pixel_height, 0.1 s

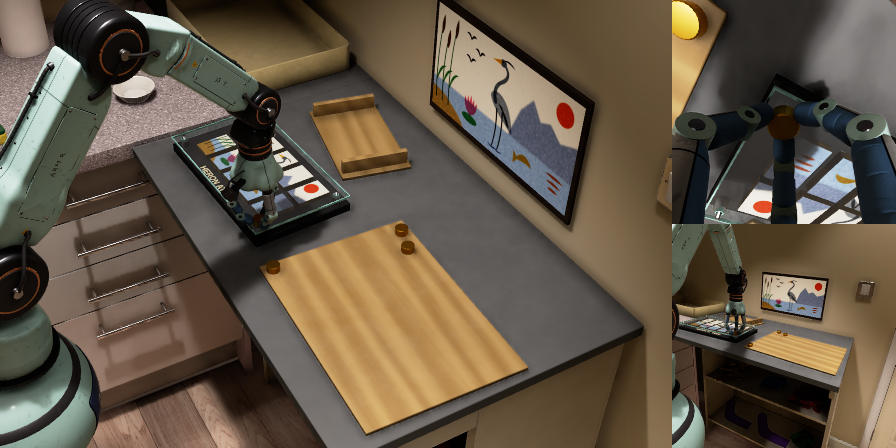R -143 1119 1355, -1 100 -1, -53 0 85, 19, tips 0 -18 146, 15 8 146, -15 9 146. Base. Camera 1171, 0 64 77, 100 0 0

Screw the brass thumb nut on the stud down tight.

R258217052500557500485t500508496i488494494m512492494 B500500500
